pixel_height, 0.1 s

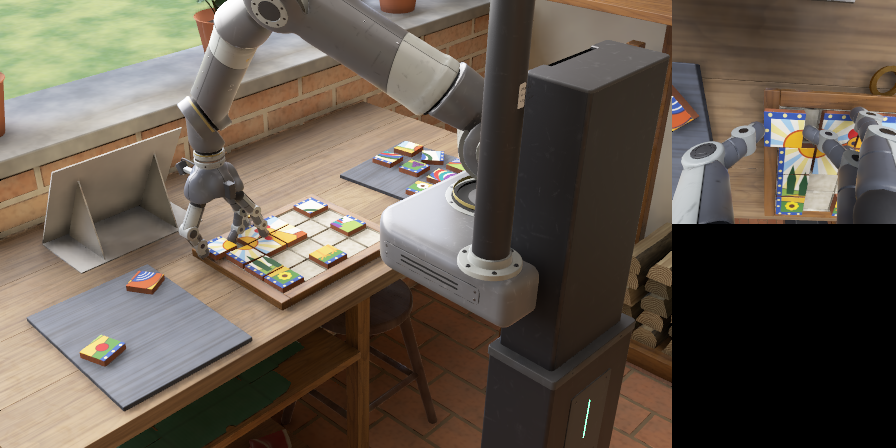R -253 861 1453, 0 100 0, 71 0 71, 50, tips 0 -38 176, 30 95 176, 0 36 178, -30 95 176. Base. Camera 906, -1 49 87, 100 2 0

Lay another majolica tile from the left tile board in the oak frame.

R217241043503500497502t500498500i500499500m500502500r500500500 B500500500
